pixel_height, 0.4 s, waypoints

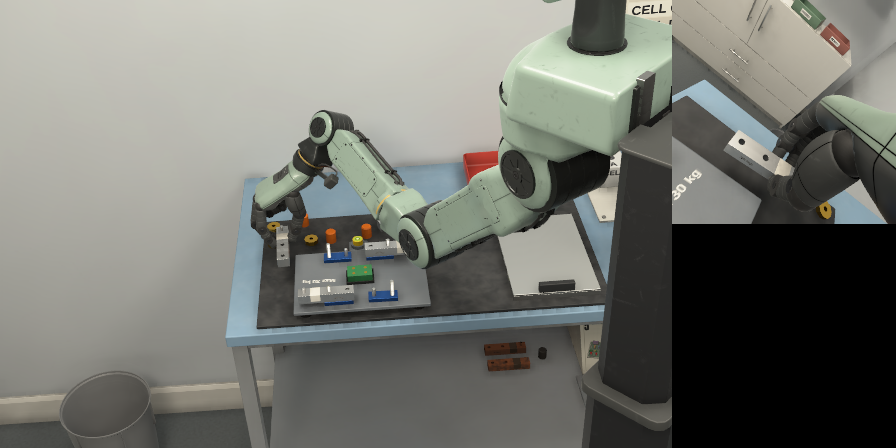R -206 1133 1566, 0 100 1, -100 0 -7, 18, tips 20 38 148, 31 75 150, 7 75 150, -13 51 68. Base. Camera 1222, -5 58 81, 100 8 0

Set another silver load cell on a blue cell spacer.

R300232114499533500485t503529489i498485495m499485494r500500500 B500500500
